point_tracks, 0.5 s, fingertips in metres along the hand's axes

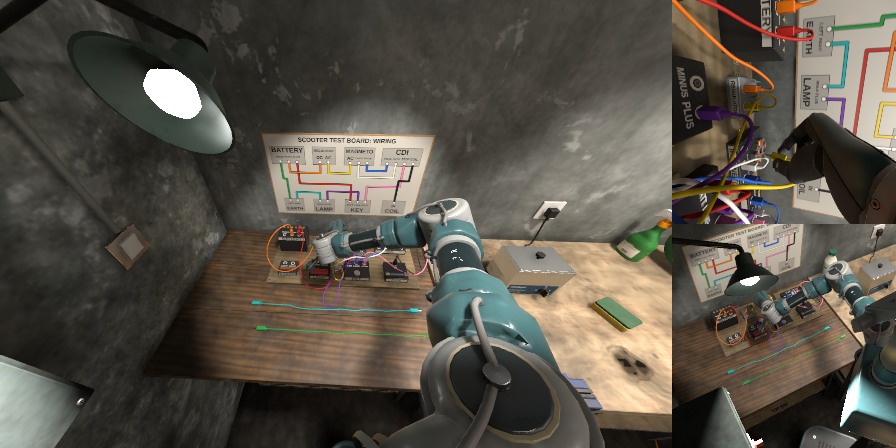R 40 53 856, 63 22 75, -46 -67 58, 1, tips 16 35 125, 16 57 126, 7 45 63, -10 43 56, -22 42 51. Base. Camera 718, 0 -75 -66
0: (324.6, 230.9, 0.766)
1: (346.8, 238.8, 0.850)
2: (344.1, 235.0, 0.862)
3 thumb: (0.016, 0.035, 0.125)
4 index: (0.016, 0.057, 0.126)
5 middle: (0.007, 0.045, 0.063)
6 ring: (-0.010, 0.043, 0.056)
7 little: (-0.022, 0.042, 0.051)
base: (0.000, 0.000, 0.000)

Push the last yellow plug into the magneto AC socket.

0: (322.8, 235.3, 0.795)
1: (345.5, 243.5, 0.873)
2: (343.0, 240.1, 0.886)
3 thumb: (0.018, 0.048, 0.121)
4 index: (0.018, 0.044, 0.121)
6 ring: (-0.011, 0.042, 0.056)
7 little: (-0.021, 0.042, 0.051)
